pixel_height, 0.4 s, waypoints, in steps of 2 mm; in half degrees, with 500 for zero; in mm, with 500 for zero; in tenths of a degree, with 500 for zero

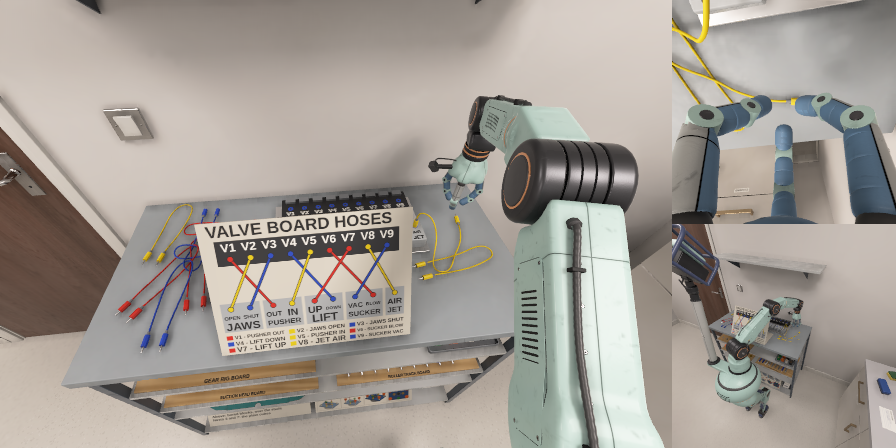R 335 553 600, 0 100 0, 53 0 85, 26, tips 0 -21 146, 18 10 146, -18 10 146. Base. Camera 1524, 0 74 68, 100 0 0

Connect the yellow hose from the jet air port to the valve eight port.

R460204471501563500502t500499500i502500500m499501500 B500500500
